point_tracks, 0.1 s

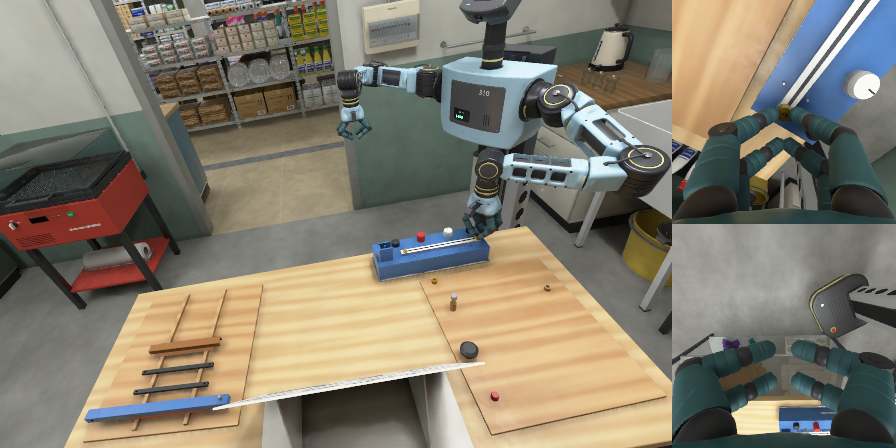R 74 -327 1315, 14 79 59, 99 -17 -1, 13, tips 19 -15 109, 19 14 109, -19 15 109, -19 -15 109. L 429 20 1007, 15 79 60, -64 -38 66, 10, tips 19 13 130, 19 -13 130, -19 -6 127, -19 6 128. Base. Camera 770, -14 -79 -60
0: (350.7, 107.8, 1.244)
1: (350.0, 139.3, 1.315)
2: (358.4, 137.8, 1.315)
3: (0.019, -0.015, 0.109)
4: (0.019, 0.014, 0.109)
5: (-0.019, 0.015, 0.109)
6: (-0.019, -0.015, 0.109)
10: (484.4, 195.9, 0.936)
11: (475.1, 227.8, 1.017)
12: (484.4, 231.8, 0.998)
13: (0.019, 0.013, 0.130)
14: (0.019, -0.013, 0.130)
15: (-0.019, -0.006, 0.127)
16: (-0.019, 0.006, 0.128)
base: (0.000, 0.000, 0.000)

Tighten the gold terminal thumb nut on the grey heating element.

0: (350.6, 107.8, 1.244)
1: (350.0, 139.3, 1.315)
2: (358.2, 137.9, 1.315)
3: (0.019, -0.014, 0.109)
5: (-0.019, 0.014, 0.108)
6: (-0.019, -0.014, 0.108)
10: (486.6, 196.8, 0.930)
11: (479.7, 228.9, 1.010)
12: (484.0, 232.7, 0.994)
13: (0.019, 0.005, 0.127)
14: (0.019, 0.002, 0.123)
15: (-0.019, 0.001, 0.124)
16: (-0.019, -0.001, 0.124)
